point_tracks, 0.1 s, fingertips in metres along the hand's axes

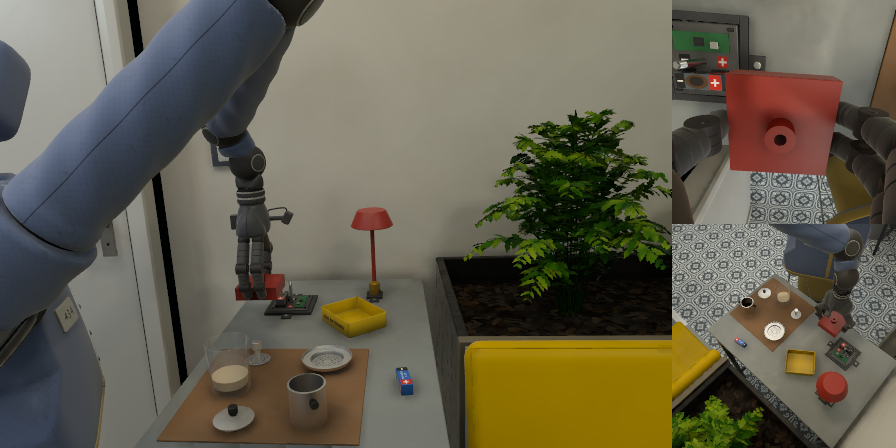R -167 127 1110, 7 97 23, -10 24 -97, 85, tips 0 -57 177, 15 50 178, -15 50 178. Base. Camera 1279, -6 -97 -22
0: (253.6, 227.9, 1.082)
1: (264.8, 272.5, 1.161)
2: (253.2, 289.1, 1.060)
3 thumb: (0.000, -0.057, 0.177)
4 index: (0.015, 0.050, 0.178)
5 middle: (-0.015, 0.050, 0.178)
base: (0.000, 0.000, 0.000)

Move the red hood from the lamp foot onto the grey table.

0: (243.1, 242.6, 1.054)
1: (254.1, 288.8, 1.125)
2: (243.1, 304.5, 1.038)
3 thumb: (0.000, -0.041, 0.176)
4 index: (0.015, 0.037, 0.177)
5 middle: (-0.015, 0.037, 0.177)
